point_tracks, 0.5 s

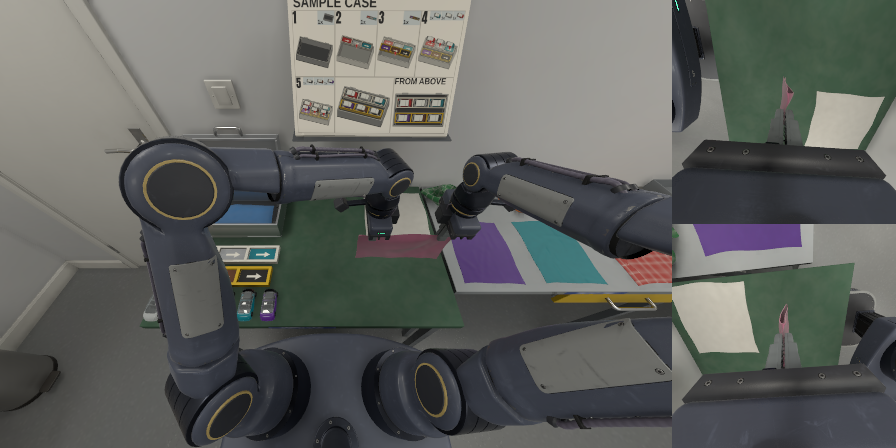R 279 30 592, 0 55 84, 0 84 -55, 2. L 97 30 594, 1 55 84, 0 -84 55, 2. Base. Head 0 52. Camera 706, 0 -61 -79
0: (462.3, 206.4, 0.492)
1: (439.6, 230.6, 0.598)
2: (441.7, 237.8, 0.586)
10: (378.5, 206.9, 0.494)
11: (371.0, 230.8, 0.600)
12: (371.8, 237.9, 0.588)
base: (0.000, 0.000, 0.000)
head: (0.001, 0.909)

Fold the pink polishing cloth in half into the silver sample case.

0: (453.8, 203.3, 0.493)
1: (432.4, 227.4, 0.600)
2: (434.2, 233.9, 0.590)
10: (370.0, 203.7, 0.494)
11: (364.0, 227.6, 0.601)
12: (364.5, 234.1, 0.590)
